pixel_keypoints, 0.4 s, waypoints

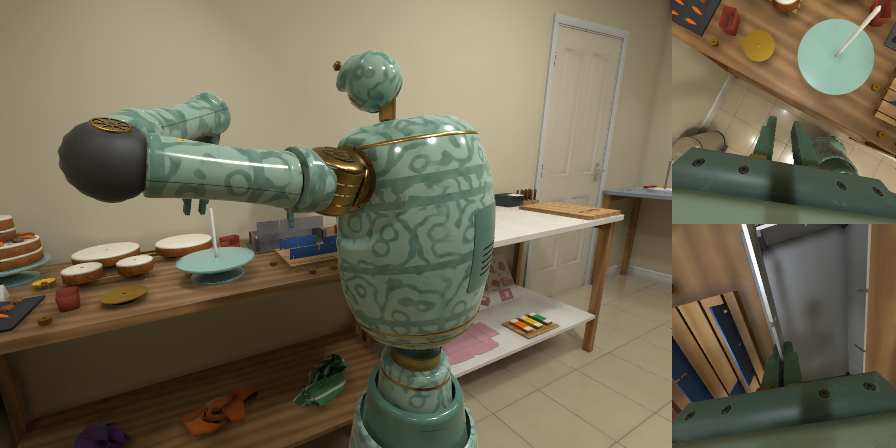R -181 2 1259, 3 98 22, -42 -18 89, 3. L -319 -35 706, -30 85 43, 75 -7 66, 22. Base. Camera 1222, -3 -97 -22

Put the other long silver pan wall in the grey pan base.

R453460503455505507455504498 L365401500 B500500500
